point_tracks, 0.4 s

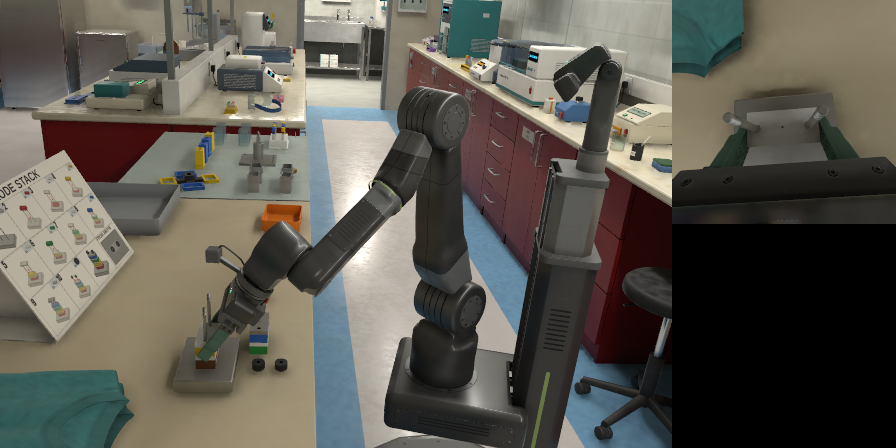R -227 209 1084, -61 75 26, -5 -37 93, 72. Base. Camera 664, 4 -93 -37
0: (246.3, 291.3, 1.053)
1: (204.3, 354.1, 1.042)
2: (211.6, 326.0, 1.127)
base: (0.000, 0.000, 0.000)

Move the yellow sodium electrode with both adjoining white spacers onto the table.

0: (246.5, 287.4, 1.050)
1: (204.9, 348.9, 1.043)
2: (211.5, 323.6, 1.120)
